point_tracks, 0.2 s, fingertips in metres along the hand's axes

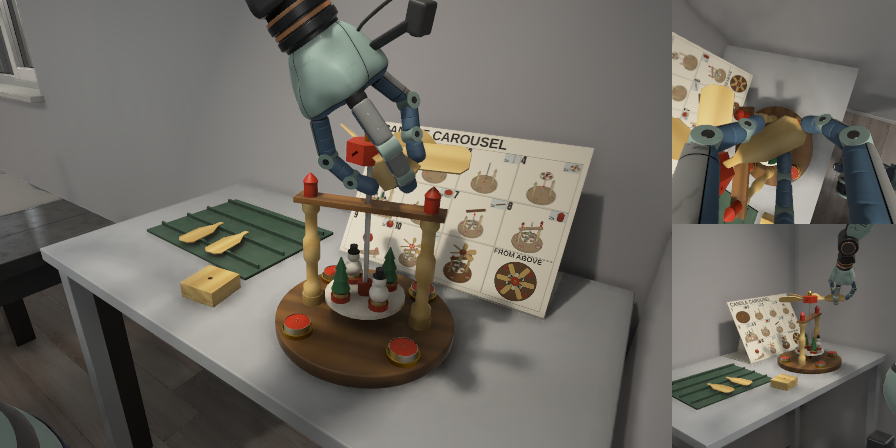R 60 -54 431, 54 75 38, -64 66 -38, 47, tips 0 -33 147, 26 15 147, -27 16 147. Base. Camera 399, 1 -92 -40
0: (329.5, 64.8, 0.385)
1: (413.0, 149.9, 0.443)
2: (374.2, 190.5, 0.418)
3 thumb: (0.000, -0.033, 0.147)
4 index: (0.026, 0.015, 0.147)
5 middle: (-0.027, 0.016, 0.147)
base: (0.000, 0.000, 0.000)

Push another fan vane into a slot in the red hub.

0: (329.4, 64.6, 0.387)
1: (408.2, 153.6, 0.443)
2: (378.3, 184.7, 0.423)
3 thumb: (0.000, -0.030, 0.146)
4 index: (0.024, 0.014, 0.146)
5 middle: (-0.025, 0.014, 0.145)
